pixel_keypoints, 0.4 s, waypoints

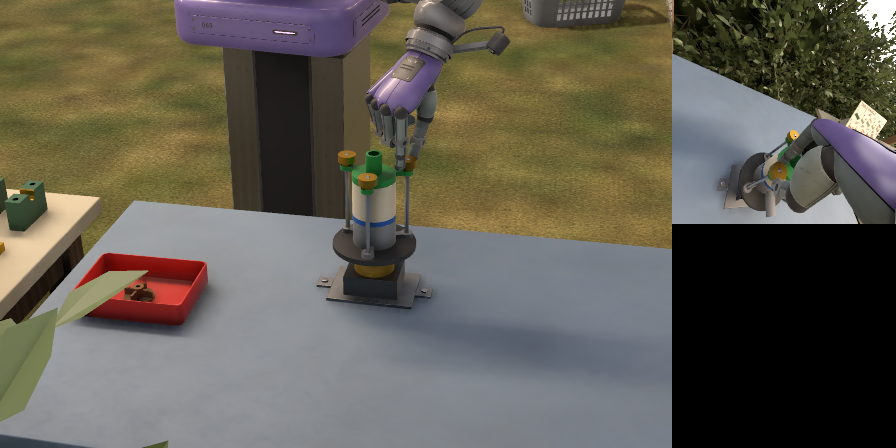R 95 -90 1359, 2 88 47, -67 36 -65, 2, tips 11 31 122, 16 63 122, 7 33 70, -8 29 64, -17 31 56. Base. Camera 1561, -2 -88 -47

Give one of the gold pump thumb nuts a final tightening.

R571271500575394502564404498t500499499i500502500m500500500r500500499l500500501 B500500500
